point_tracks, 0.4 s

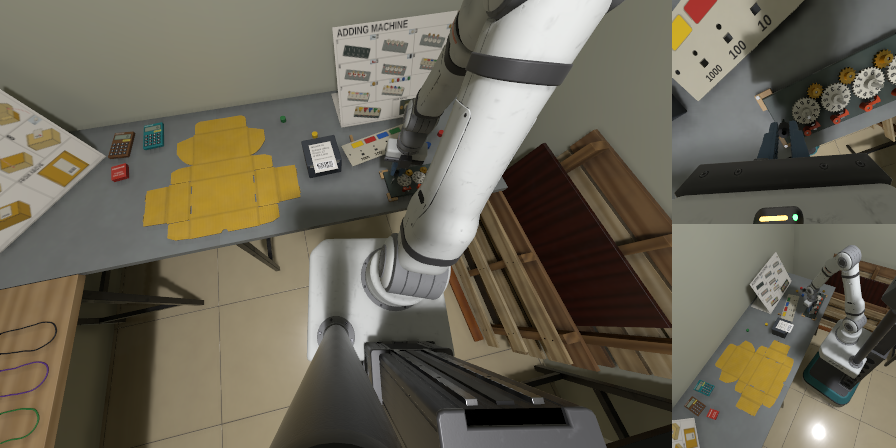R 200 -172 736, 0 37 93, 99 14 -5, 15. Base. Camera 696, 0 -36 -93
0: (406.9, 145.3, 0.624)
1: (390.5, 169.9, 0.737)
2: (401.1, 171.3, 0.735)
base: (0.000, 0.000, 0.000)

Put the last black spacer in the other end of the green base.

0: (405.6, 148.6, 0.625)
1: (391.7, 172.9, 0.737)
2: (397.9, 173.7, 0.736)
